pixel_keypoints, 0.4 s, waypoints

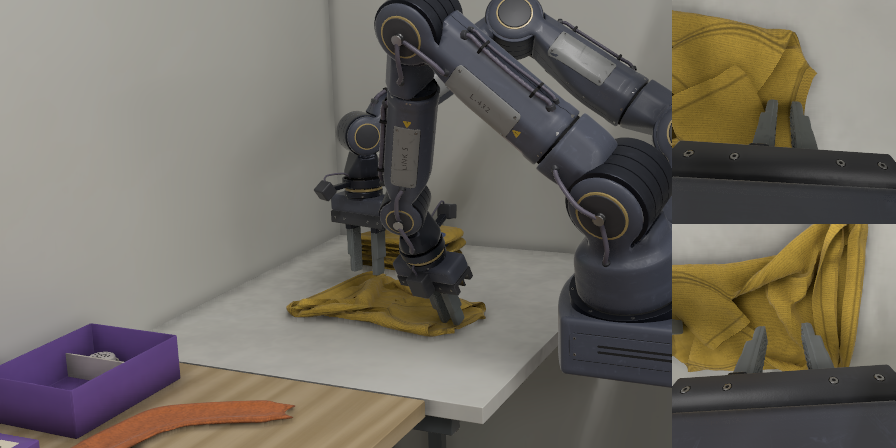R 53 69 1876, 5 97 23, -74 -11 66, 37. L 183 144 1779, 36 77 53, 74 11 -66, 14. Base. Camera 1362, -5 -97 -23

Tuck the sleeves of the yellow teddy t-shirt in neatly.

R527456500 L589552500621638501606634499
